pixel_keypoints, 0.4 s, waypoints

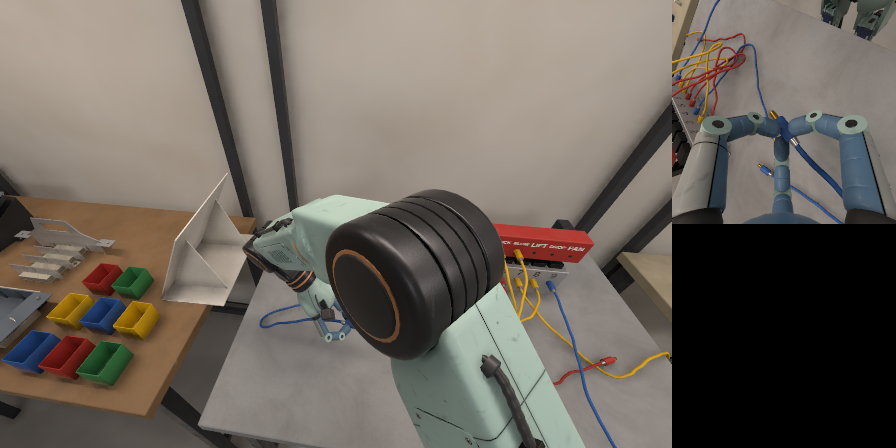R 35 218 594, 63 70 34, -77 48 42, 13, tips 0 -13 131, 13 7 132, -15 5 132. Base. Camera 1565, 0 -75 -66

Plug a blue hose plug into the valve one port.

R506602524546626562540636544t500501500i487497491m515498490 B500500500
